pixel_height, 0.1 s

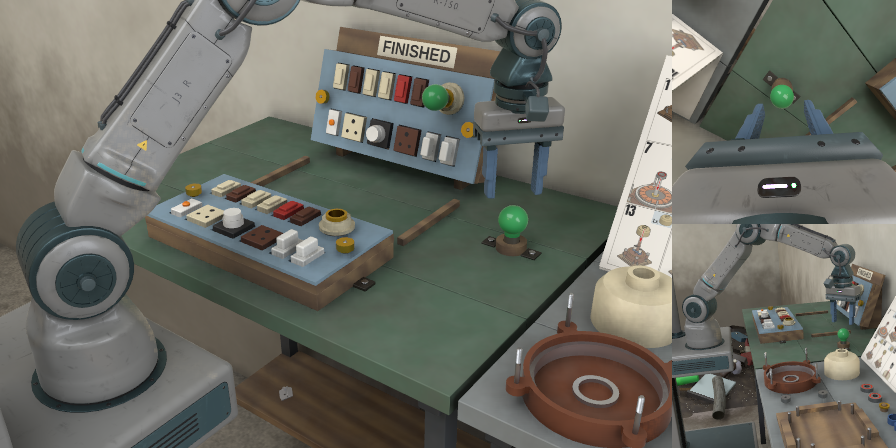R 230 464 970, 0 100 0, -99 0 -10, 57. Camera 565, -2 47 88, 100 4 0

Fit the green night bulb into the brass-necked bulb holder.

R514189095500500499500
